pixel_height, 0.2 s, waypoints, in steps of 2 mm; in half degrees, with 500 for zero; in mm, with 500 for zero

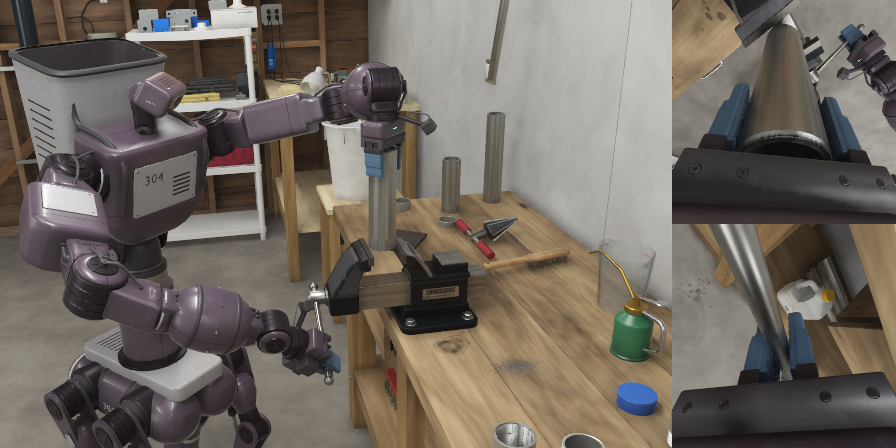R -36 787 1217, 64 69 33, 76 -60 -24, 12. L 89 393 1366, 0 100 0, -58 0 -81, 60. Camera 1613, -1 36 93, 100 3 0

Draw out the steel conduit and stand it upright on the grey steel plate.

R330363414502498499488 L382154622500500500490
